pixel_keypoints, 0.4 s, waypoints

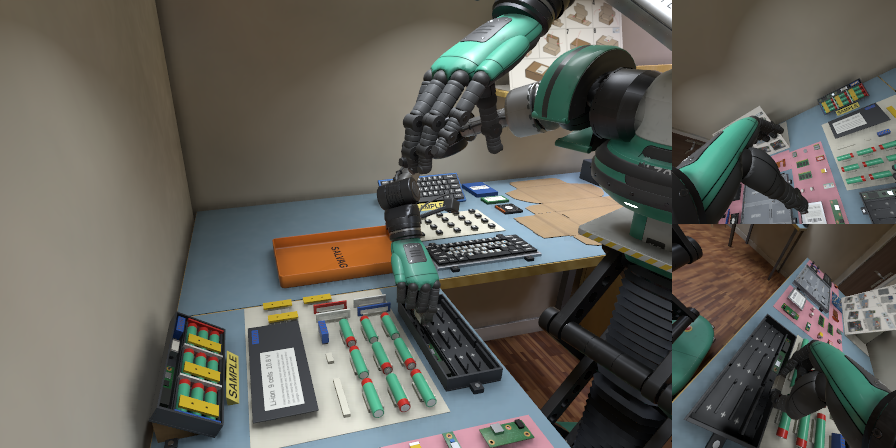R 156 162 791, 2 90 44, 21 43 -88, 15, tips 15 27 124, 15 68 125, 6 45 65, -10 42 58, -22 41 52. L 130 -81 467, 3 91 41, 90 -20 39, 96, tips 15 12 123, 21 -106 124, 4 -106 125, -13 -107 122, -28 -104 102. Base. Camera 531, -3 -91 -41

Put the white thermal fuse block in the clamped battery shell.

R587551504580628496584638512t501507499i501494499m500499501r500500500l500500500 L627210500 B500500500
